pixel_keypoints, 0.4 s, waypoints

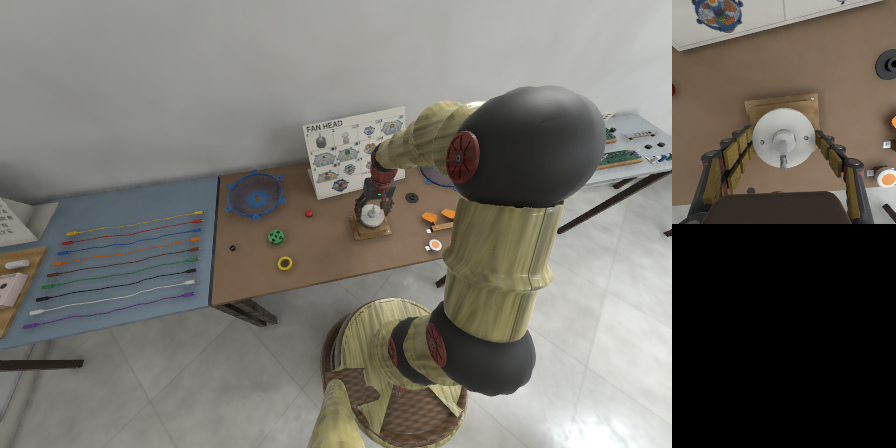R 136 -38 843, -1 52 86, 99 -11 7, 92. Base. Camera 789, 0 -51 -86

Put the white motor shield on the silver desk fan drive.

R540455509521488508547483508 B500501500
